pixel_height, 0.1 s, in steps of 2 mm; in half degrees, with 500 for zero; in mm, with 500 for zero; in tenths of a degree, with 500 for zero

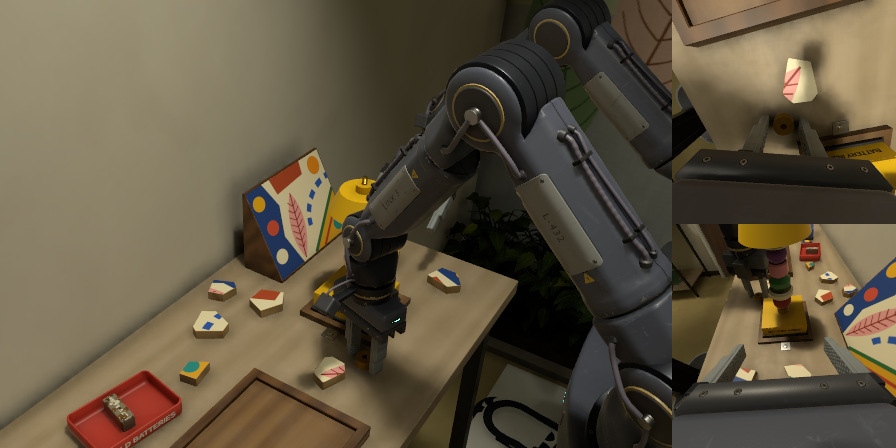R 141 652 1064, -43 56 -71, -85 1 53, 110. L 74 746 805, 0 100 0, -64 0 77, 41. Base. Camera 1566, 2 54 84, 100 -4 0

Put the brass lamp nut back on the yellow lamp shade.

R400214457500500500500 L364356408500500500500 B500500500
